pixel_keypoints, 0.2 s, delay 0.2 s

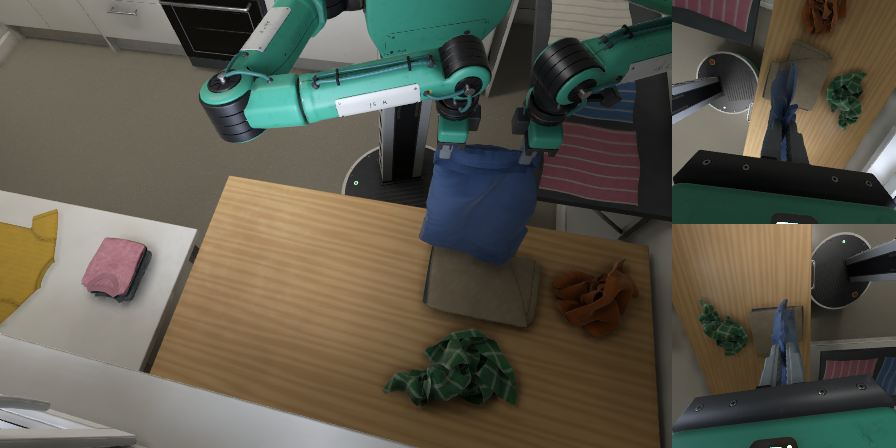R 214 -146 834, 10 44 89, 14 -89 43, 7. L 359 -131 810, 11 44 89, -14 89 -43, 7. Base. Camera 1984, -9 -43 -90

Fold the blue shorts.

R610310490602382493602368490 L702312492682385495682372492 B500500500
